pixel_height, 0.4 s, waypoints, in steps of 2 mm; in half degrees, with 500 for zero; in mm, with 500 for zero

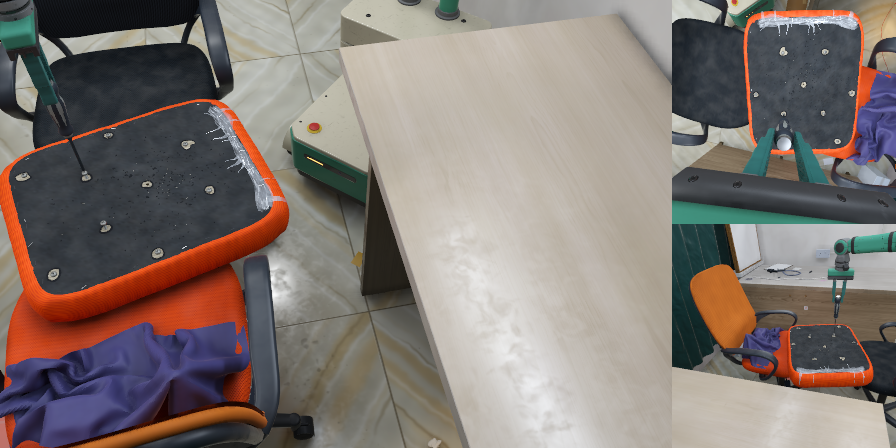R -514 804 923, 0 100 0, 30 0 -95, 35. Camera 1684, 1 79 61, 100 -1 0

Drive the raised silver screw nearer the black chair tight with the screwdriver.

R049092436500509500491
